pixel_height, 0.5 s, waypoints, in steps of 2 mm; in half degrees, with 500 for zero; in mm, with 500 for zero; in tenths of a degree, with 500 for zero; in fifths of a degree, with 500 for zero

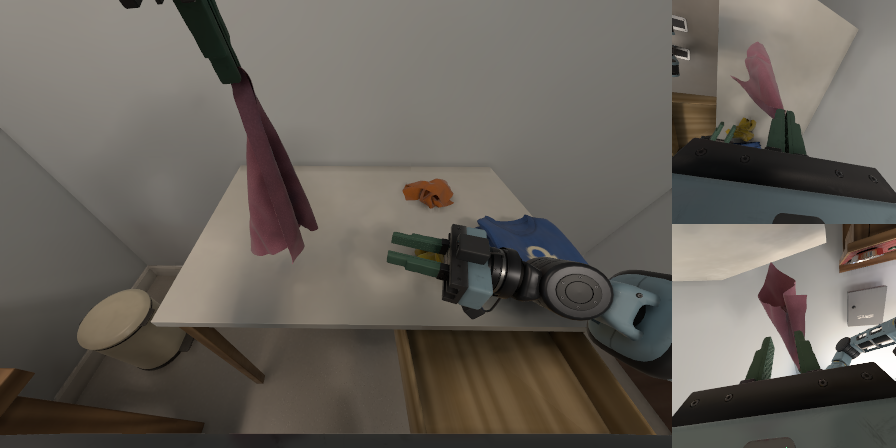R 97 281 219, -93 7 35, -35 1 -94, 30. L -112 52 278, 5 92 38, -7 -38 92, 2. Base. Head 0 46. Camera 1293, 0 72 70, 100 0 0

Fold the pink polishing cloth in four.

R387245503500503500500 L225064621499469487498 B500500500 E500500
